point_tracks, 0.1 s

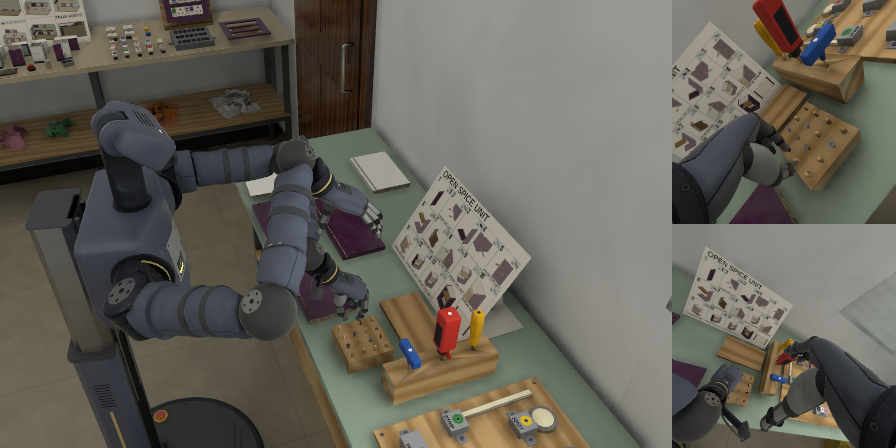R 24 10 1296, -1 78 63, 99 -9 12, 96, tips 15 -12 123, 21 106 124, 4 106 125, -13 107 122, -28 104 102. L 40 232 1533, 0 78 63, -100 1 -2, 8, tips 15 -30 124, 15 -63 126, 6 -44 75, -10 -40 66, -21 -39 59. Base. Camera 2086, 1 -78 -63
0: (347.6, 181.3, 1.221)
1: (319.4, 230.1, 1.289)
2: (373.2, 225.3, 1.303)
3: (0.015, -0.012, 0.123)
4: (0.021, 0.106, 0.124)
5: (0.004, 0.106, 0.125)
6: (-0.013, 0.107, 0.122)
7: (-0.028, 0.104, 0.102)
10: (351.8, 280.9, 1.458)
11: (345.2, 315.4, 1.533)
12: (356.5, 315.2, 1.534)
13: (0.015, -0.030, 0.124)
14: (0.015, -0.063, 0.126)
15: (0.006, -0.044, 0.075)
16: (-0.010, -0.040, 0.066)
17: (-0.021, -0.039, 0.059)
base: (0.000, 0.000, 0.000)

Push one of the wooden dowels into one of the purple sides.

0: (347.5, 181.2, 1.221)
1: (319.3, 230.0, 1.289)
2: (373.1, 225.3, 1.303)
10: (351.7, 281.8, 1.460)
11: (345.2, 316.1, 1.535)
12: (356.5, 316.0, 1.536)
14: (0.015, -0.063, 0.125)
